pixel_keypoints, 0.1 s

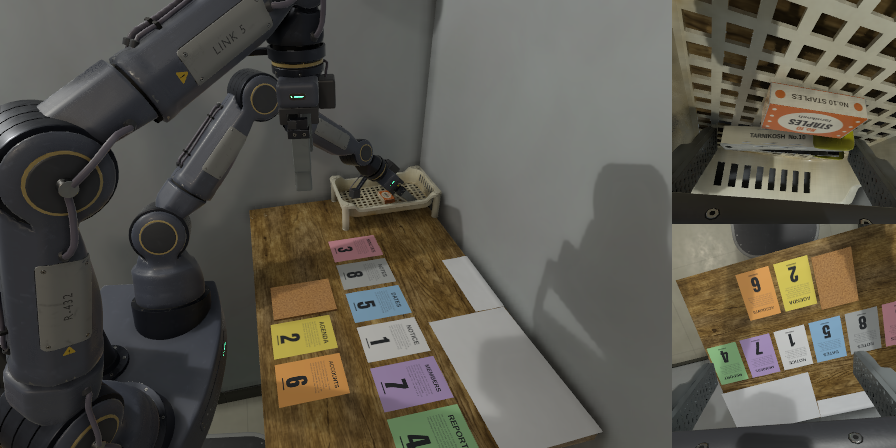R -44 -88 569, 2 83 56, -4 -56 83, 110. L 191 -94 1190, 63 40 66, -45 -51 74, 106. Base. Camera 1572, -3 -82 -57

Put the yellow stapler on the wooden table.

R461272499467438500469377500 L541421500553438497575465503 B500500500
